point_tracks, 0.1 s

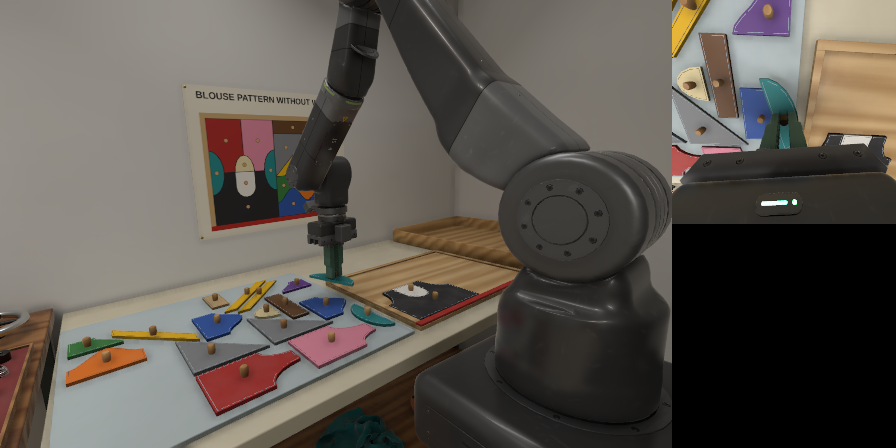R -4 109 796, 4 98 18, 72 -15 67, 12. Base. Camera 1128, -4 -98 -18
0: (331.2, 219.1, 0.774)
1: (328.0, 272.1, 0.785)
2: (338.1, 268.8, 0.807)
base: (0.000, 0.000, 0.000)

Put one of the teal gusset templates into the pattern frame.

0: (352.3, 218.9, 0.785)
1: (350.7, 270.3, 0.802)
2: (357.6, 268.6, 0.812)
